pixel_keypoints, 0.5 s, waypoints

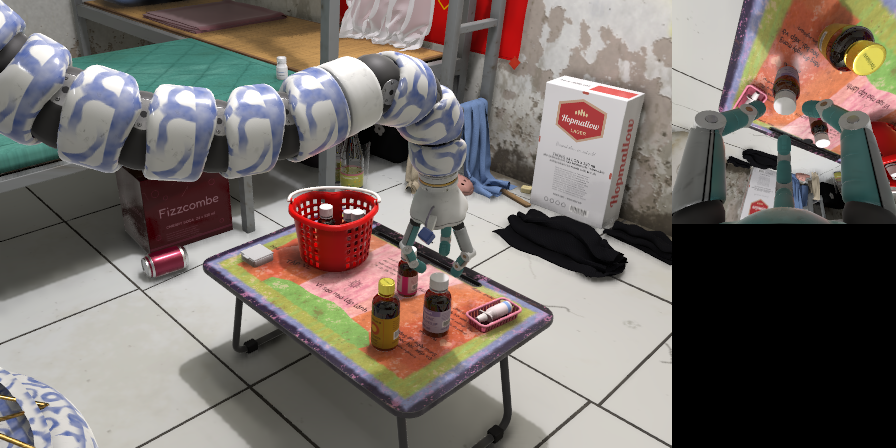R 172 60 1120, 11 82 57, -66 -37 66, 48, tips 0 -32 147, 28 16 147, -27 16 146. Camera 980, -1 -88 -47

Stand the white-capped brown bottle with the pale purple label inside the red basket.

R599492515618595512585567515i501501500m499501500
